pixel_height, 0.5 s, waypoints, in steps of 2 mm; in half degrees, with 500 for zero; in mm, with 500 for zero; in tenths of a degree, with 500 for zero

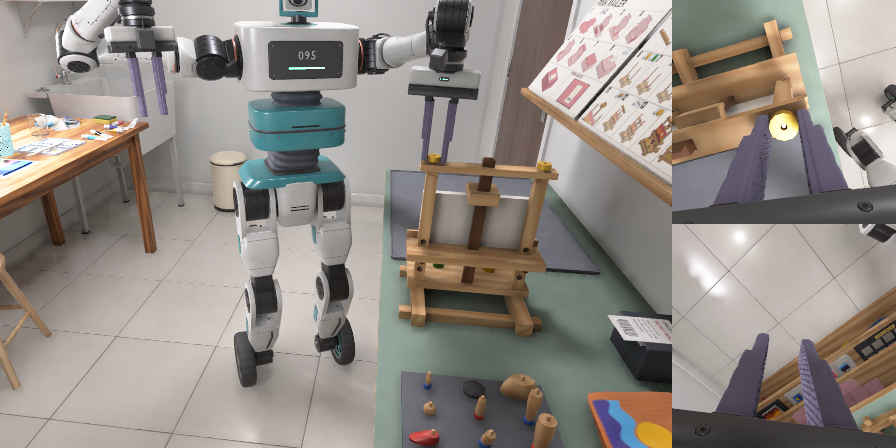R -387 234 1018, 7 99 -12, 83 0 56, 30. L 209 285 921, 0 100 0, -97 0 24, 27. Base. Camera 1379, 1 44 90, 100 -3 0

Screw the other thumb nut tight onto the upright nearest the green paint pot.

R152109573 L434153547500635500473 B500500500
